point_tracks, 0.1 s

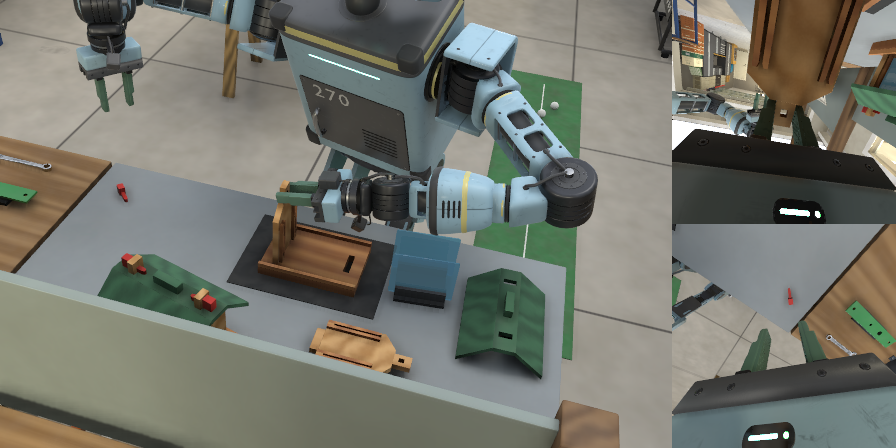R -441 -247 1435, -6 76 65, -83 33 -46, 40. L -97 -61 1370, -95 -7 30, -28 62 -74, 24. Base. Camera 1022, 6 -75 -65
0: (107.4, 45.9, 1.357)
1: (130.3, 97.0, 1.449)
2: (101.7, 104.3, 1.422)
10: (344.3, 194.9, 1.333)
11: (280.9, 198.1, 1.354)
12: (288.4, 184.8, 1.386)
base: (0.000, 0.000, 0.000)

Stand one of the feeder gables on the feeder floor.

0: (107.3, 46.0, 1.357)
1: (130.3, 97.1, 1.449)
2: (101.6, 104.4, 1.421)
10: (344.2, 195.2, 1.334)
11: (278.6, 202.6, 1.345)
12: (290.6, 181.4, 1.396)
